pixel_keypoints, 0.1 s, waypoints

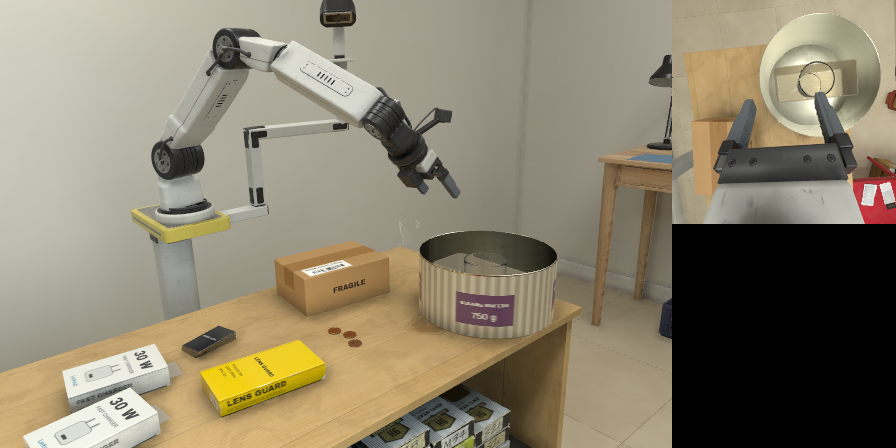R 191 -65 980, 59 59 55, 60 14 -79, 68. Camera 1339, -5 -96 -28

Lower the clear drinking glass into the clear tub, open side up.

R558369494575431495609436495
